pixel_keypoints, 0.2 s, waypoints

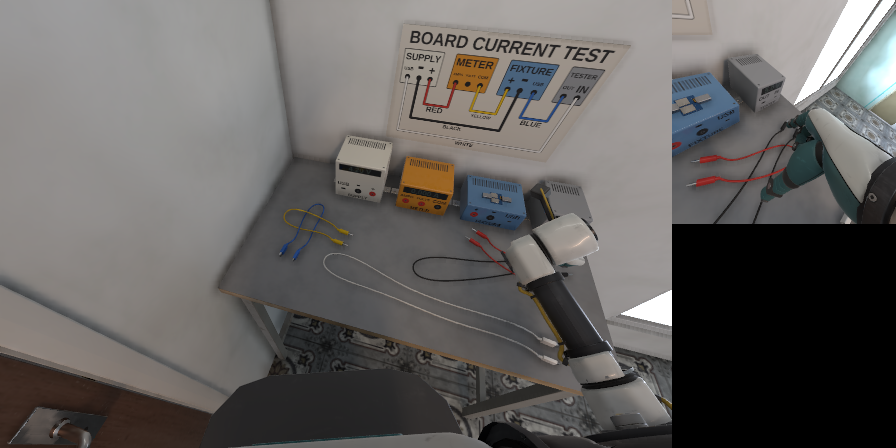R 482 63 688, -6 34 94, 98 -14 11, 72, tips 15 -12 123, 15 106 124, 6 44 75, -10 40 66, -21 39 60. Base. Head -3 52. Camera 681, 0 -62 -79

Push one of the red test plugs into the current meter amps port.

R740516499682542500713534499t500500500i500500500m500500500r500500501l500500500 B507523530
